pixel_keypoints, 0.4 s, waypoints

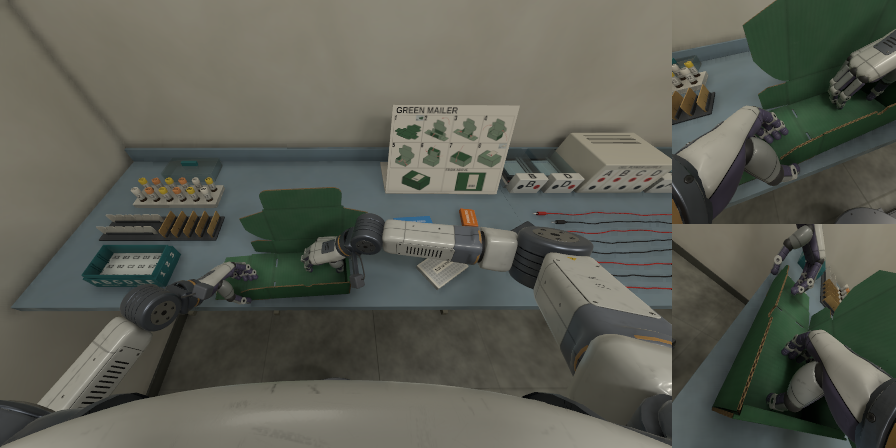R -33 130 684, 0 53 85, -100 -7 5, 67, tips 15 6 124, 21 88 125, 4 89 125, -13 89 122, -27 91 109. L -230 170 626, 50 53 68, 0 79 -62, 49, tips 15 -15 124, 21 -79 125, 4 -79 125, -12 -80 122, -28 -82 109. Base. Head 0 52. Camera 636, 0 -62 -79

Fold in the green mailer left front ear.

R486546498504572501471570496t500499500i500500500m500500500r500500500l500501500 L375567501410615496416574504t500500500i500500500m500500500r500500500l500500500 B500500500 E499500
